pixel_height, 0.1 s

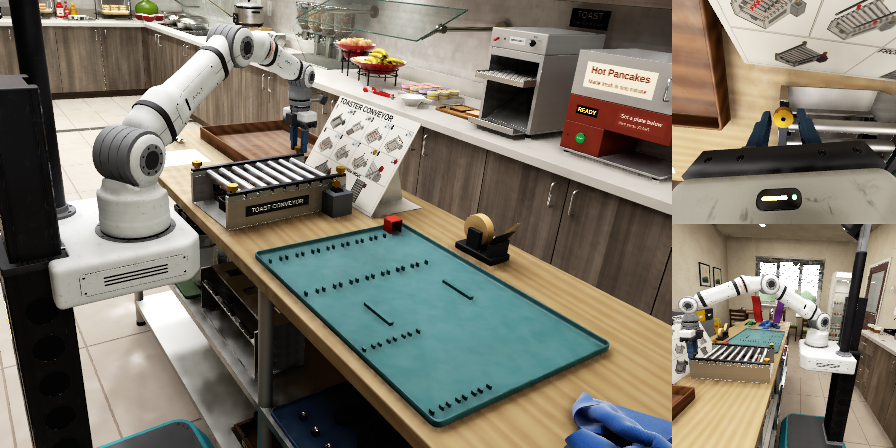R -89 506 1783, 0 100 0, 69 0 -72, 36. Base. Camera 635, 2 39 92, 100 -6 0

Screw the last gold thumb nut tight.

R298146128500436500500 B500500500
